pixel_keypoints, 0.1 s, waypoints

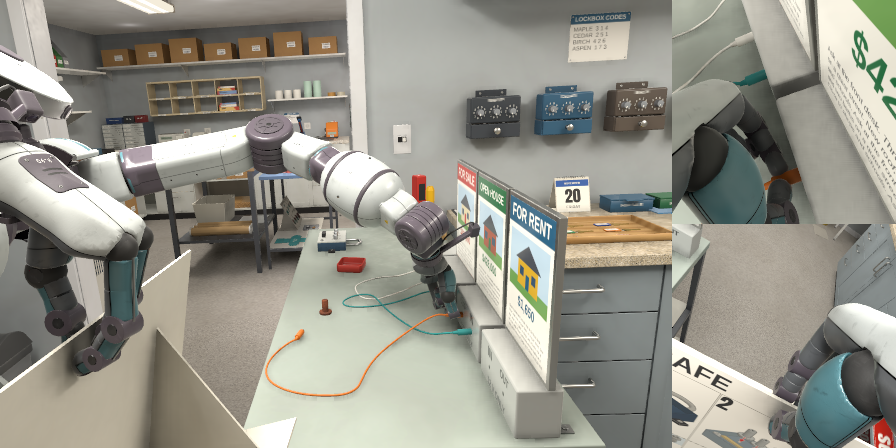R -205 100 399, -8 96 26, 98 12 -16, 0, tips 21 44 152, 30 60 153, 5 62 154. L 261 211 1059, 31 95 0, -1 0 -100, 0, tips 24 -45 133, 27 -70 135, 9 -56 79. Base. Camera 517, -5 -97 -25

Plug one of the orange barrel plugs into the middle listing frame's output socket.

R252469500251672500272677500t501529488i498479489m501491495 L600563498619640498617637498t504481490i504521487m500500499 B500500500
